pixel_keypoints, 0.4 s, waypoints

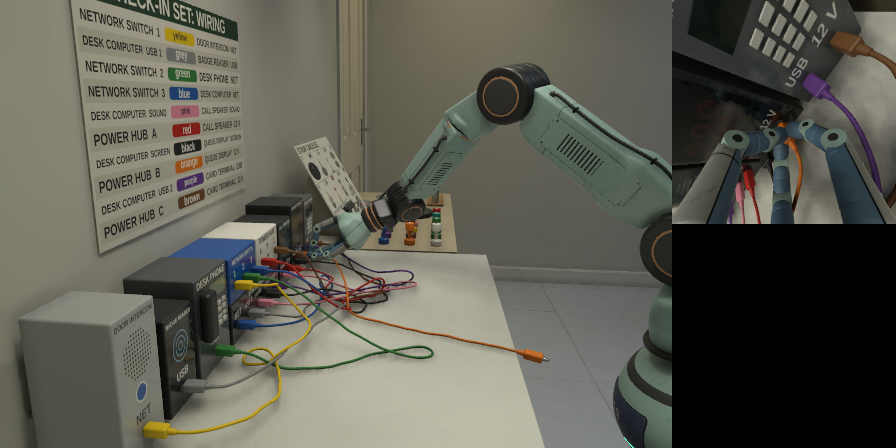R -56 65 1283, -85 46 24, 50 86 11, 2, tips 0 -4 142, 10 5 145, -12 3 145. Base. Camera 381, -1 -98 -22

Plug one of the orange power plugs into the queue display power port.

R513504502467531501473547502t500511494i476487482m527490483 B500500500
